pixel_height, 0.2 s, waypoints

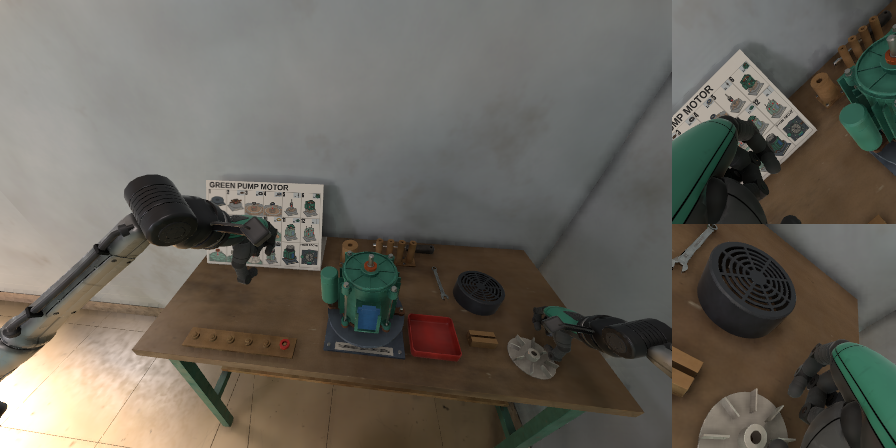R 489 575 317, 0 100 0, 22 0 97, 23, tips 16 20 106, 16 74 107, 6 44 74, -10 40 66, -21 39 60. L -141 335 332, 3 100 4, -29 5 -96, 23, tips 16 -20 107, 17 -73 108, 6 -43 74, -10 -40 66, -21 -39 59. Base. Camera 648, 0 58 81, 100 0 0

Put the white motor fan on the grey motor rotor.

R537343056500499500501t500500500i500500500m500500500r500500500l500500500 L241268316498497503501t500501500i500500500m500500500r500500500l500500500 B500500500
